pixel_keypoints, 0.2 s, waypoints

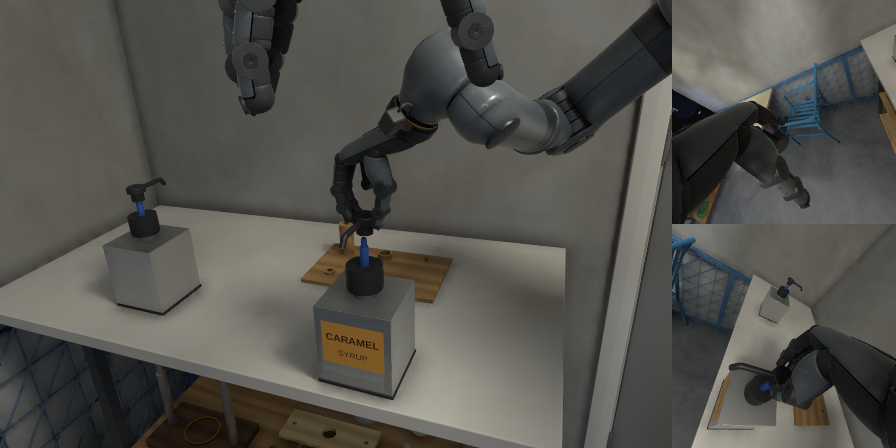R 37 -13 690, 2 92 40, -72 -27 65, 26, tips 17 24 123, 25 66 125, 6 67 124, -14 43 57. L 19 -80 264, 6 92 39, 99 -10 8, 96, tips 17 13 122, 29 -106 123, 6 -107 125, -18 -107 121. Base. Camera 1322, -6 -92 -39

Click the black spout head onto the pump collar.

R527358504535492510518483496t503523493i499489497m500489496r500500500 L525056500 B500500500
